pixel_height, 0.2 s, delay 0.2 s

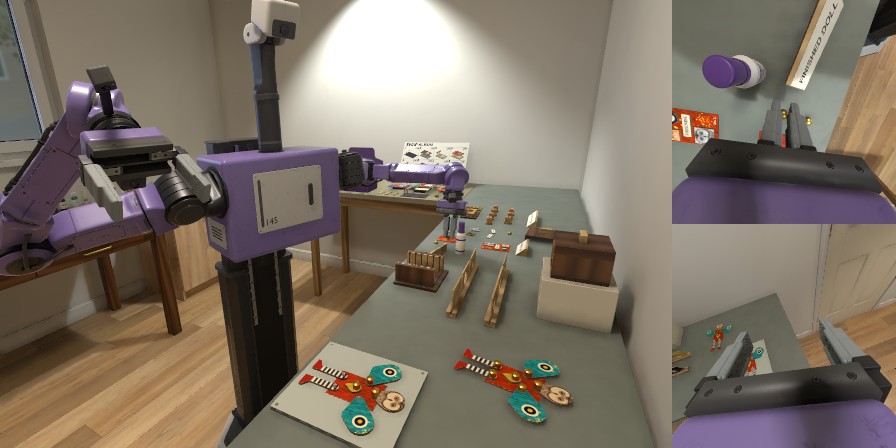R -214 89 429, 64 48 -59, -68 1 -73, 94. L 384 424 1212, -10 98 -18, -87 0 50, 12. Base. Camera 472, -1 29 96, 100 4 0

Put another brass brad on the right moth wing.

R161196383 L449210144500499500488 B500500500
